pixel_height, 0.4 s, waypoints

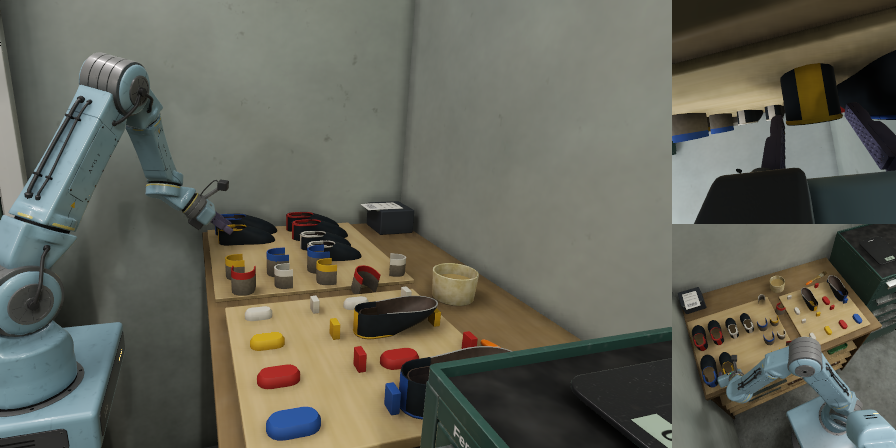R -275 360 1160, 74 64 21, -28 2 96, 61. Camera 416, 1 28 96, 100 -3 0

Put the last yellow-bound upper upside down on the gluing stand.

R229236032500499501500
